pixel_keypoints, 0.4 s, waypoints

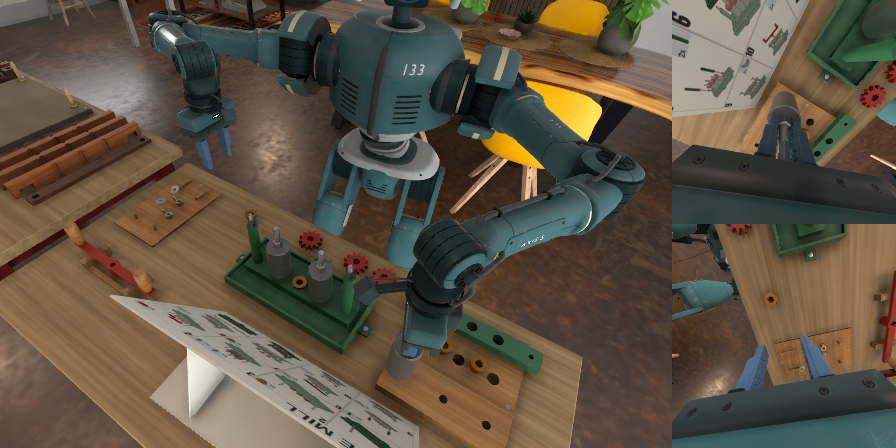R -263 -150 808, -4 70 71, -53 59 -61, 46. L 113 178 554, -6 70 72, 22 -69 69, 16. Base. Camera 1475, 5 -70 -72

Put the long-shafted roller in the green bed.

R370323501392388501370409501 L505504401501584408497601426 B500500500
